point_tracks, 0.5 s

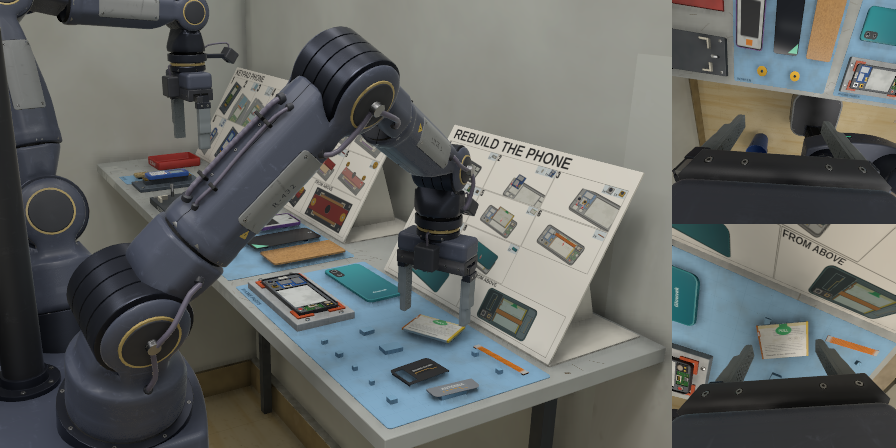R 150 130 1134, 0 95 31, 83 17 -53, 89. L -268 -162 1380, 0 95 31, 53 26 -80, 110. Base. Camera 515, 0 -95 -31
0: (436.9, 233.7, 1.097)
1: (402.1, 300.0, 1.163)
2: (466.4, 316.8, 1.105)
10: (187.0, 70.1, 1.343)
11: (204.4, 141.9, 1.328)
12: (177.9, 130.0, 1.432)
base: (0.000, 0.000, 0.000)

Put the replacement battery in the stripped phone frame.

0: (436.5, 246.1, 1.102)
1: (401.9, 311.3, 1.169)
2: (465.8, 328.6, 1.111)
10: (187.1, 70.2, 1.343)
11: (204.5, 141.9, 1.328)
12: (178.0, 130.1, 1.432)
